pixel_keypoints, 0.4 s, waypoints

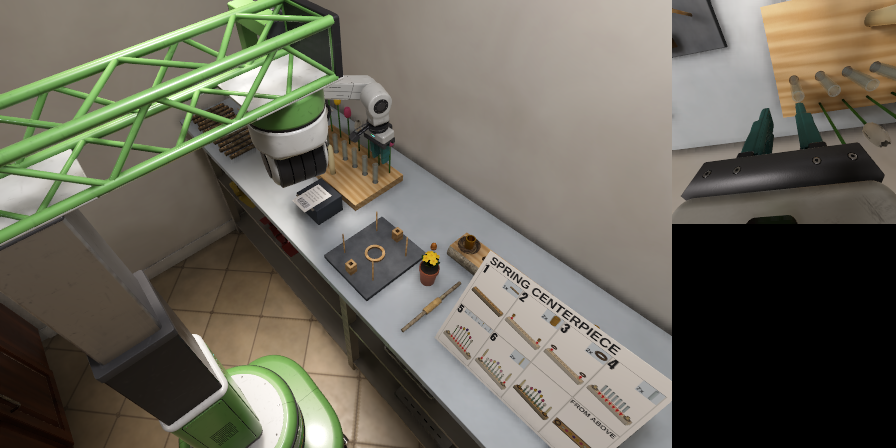R 150 -228 1351, 15 60 79, -63 -56 54, 33. Base. Camera 1057, -8 -65 -76

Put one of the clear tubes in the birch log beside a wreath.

R536361526544407525534396524 B500500500
